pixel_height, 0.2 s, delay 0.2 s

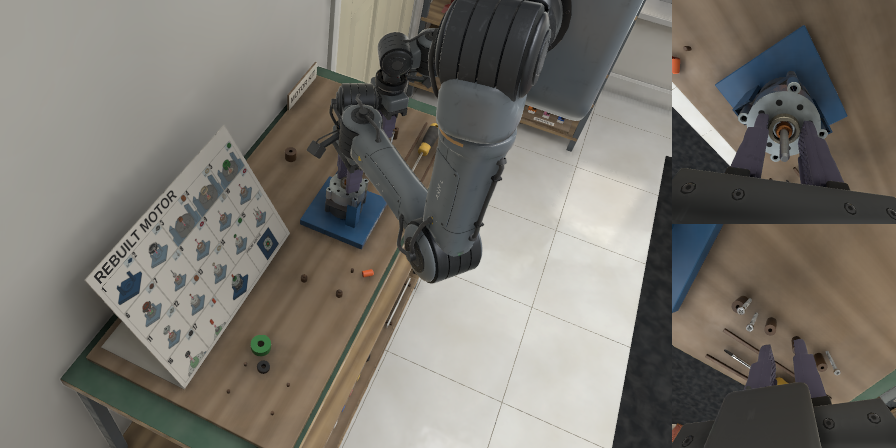R 171 984 1090, 0 100 0, -42 0 91, 22. L 86 960 902, 0 100 0, -39 0 92, 33. Base. Camera 1087, 5 78 63, 100 -6 0

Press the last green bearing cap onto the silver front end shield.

R382128103 L348174141500500500512 B500500500
